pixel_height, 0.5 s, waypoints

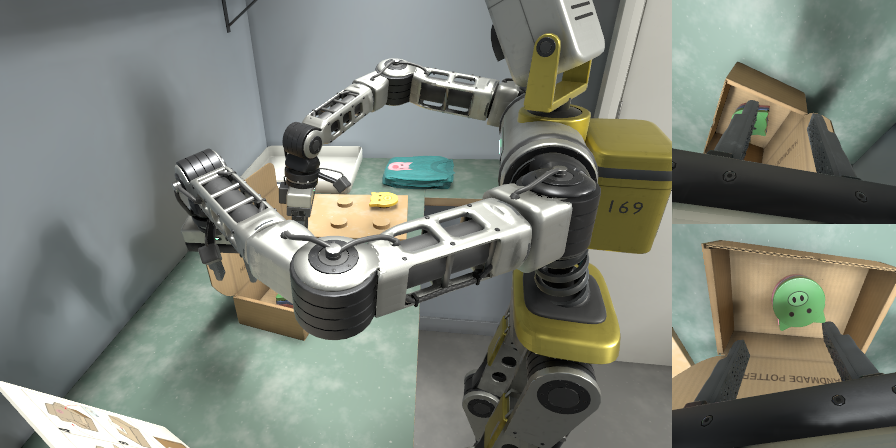R -106 486 815, -12 99 1, -5 0 -100, 73. L -201 445 626, 2 98 21, -99 -1 15, 50. Base. Camera 643, -3 50 87, 100 6 0

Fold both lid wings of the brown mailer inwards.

R310188228500438505479 L228249233500521502500 B500500500
